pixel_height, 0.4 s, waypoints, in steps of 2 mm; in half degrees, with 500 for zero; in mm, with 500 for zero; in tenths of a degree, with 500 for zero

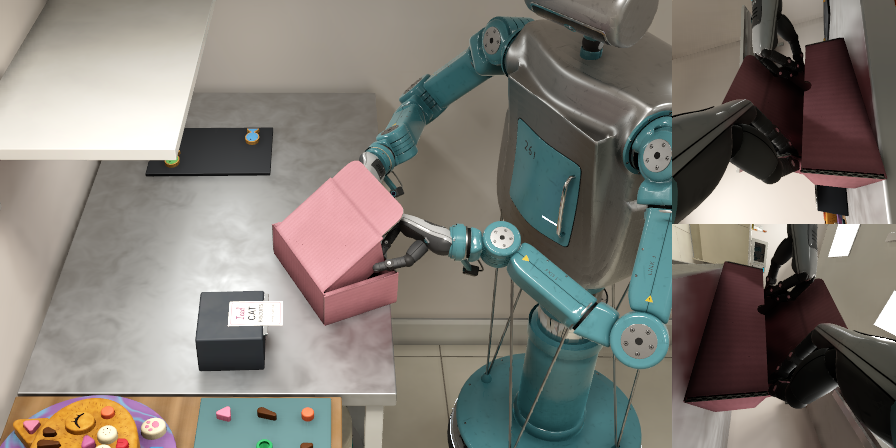R -7 1041 1426, -83 37 -41, 19 -51 -84, 0, tips 13 29 123, 20 39 121, 5 47 125. L 70 1039 1271, -84 37 -41, 55 50 -67, 0, tips 13 -30 123, 20 -41 122, 5 -47 125. Base. Camera 2015, 0 60 80, 100 0 0

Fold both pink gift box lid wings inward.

R330208484500501499500t508523492i499492495m501488493 L373260485501499500500t508477492i498510494m500511494 B500500500
